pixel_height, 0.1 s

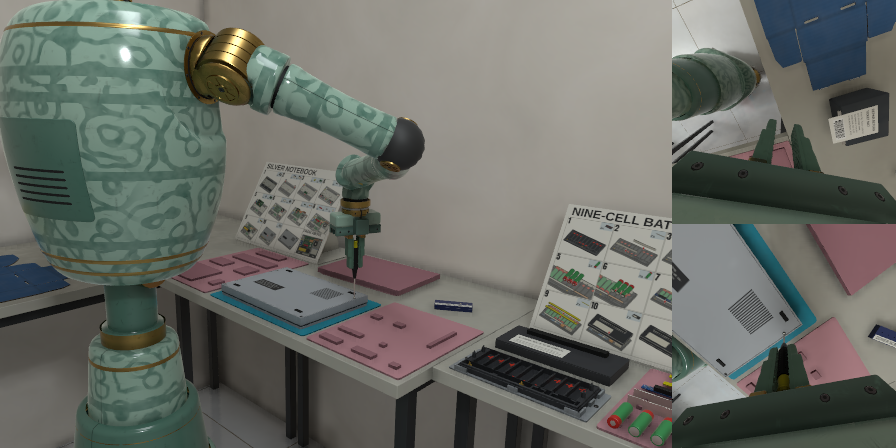R 48 387 1283, 0 100 1, 93 -1 36, 12. L -639 307 1477, 0 100 1, -25 -1 97, 22. Base. Camera 506, 0 22 97, 100 -1 0

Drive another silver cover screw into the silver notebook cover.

R354262118500500500488 L094209199 B500500500
